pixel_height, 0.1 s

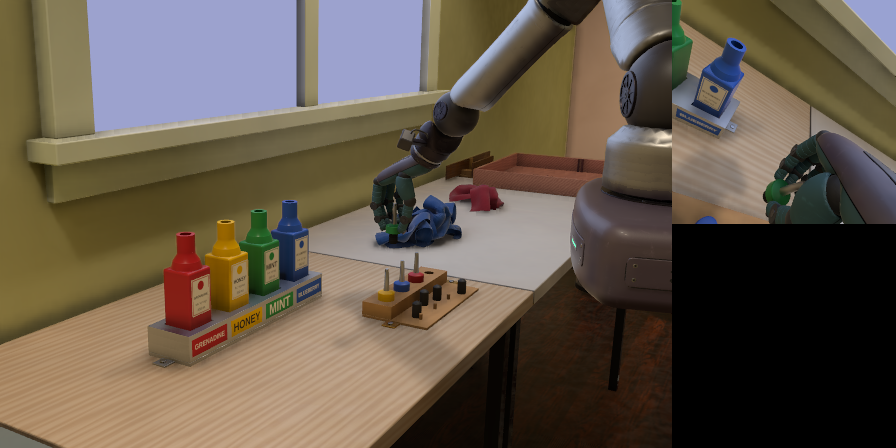R 107 327 1343, 0 100 0, -75 0 66, 22, tips 15 26 124, 21 64 125, 4 63 126, -12 58 122, -28 60 109. Base. Camera 458, 0 24 97, 100 -1 0

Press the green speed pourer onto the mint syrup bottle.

R360212160500500500485t500508498i499495499m500496499r500500500l500500500 B500500500
